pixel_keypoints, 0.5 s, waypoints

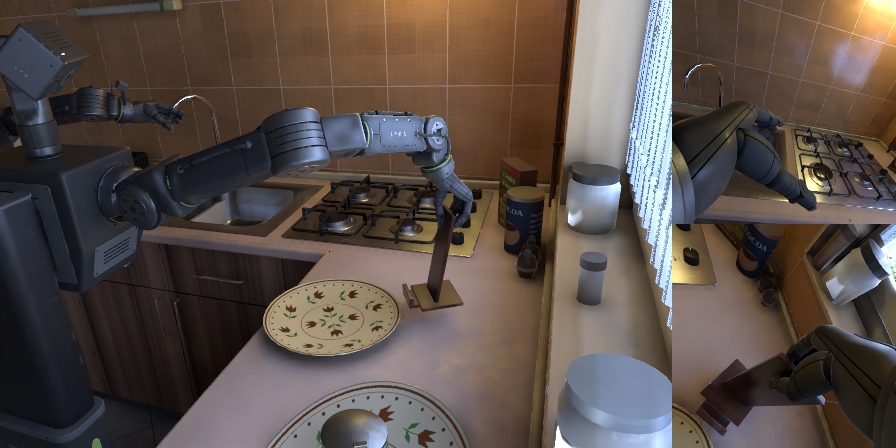R 227 -3 1115, -16 93 33, 96 6 28, 2, tips 14 30 104, 18 45 106, 5 44 105, -11 43 101, -23 41 91. L -416 -267 1399, 88 43 22, -3 52 -86, 81, tips 13 10 103, 18 -89 104, 3 -89 105, -11 -90 102, -24 -88 86. Camera 681, -7 -91 -40

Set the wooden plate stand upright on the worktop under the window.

R647430463626511477634514470t502534480i498477488m499490495r501499499l500500500 L296312500334356500345335500
